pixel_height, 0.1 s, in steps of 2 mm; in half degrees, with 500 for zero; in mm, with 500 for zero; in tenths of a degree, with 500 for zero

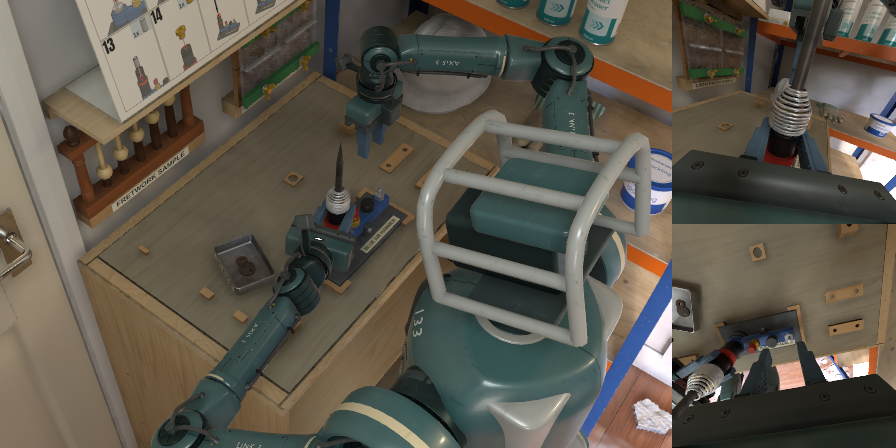R 102 1027 1069, 1 100 -1, 60 0 80, 36. L 46 1076 955, 33 8 94, 94 0 -33, 35. Base. Camera 2101, 3 76 65, 100 -4 0

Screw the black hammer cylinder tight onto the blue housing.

R370143537 L339209512500538500491 B500500500
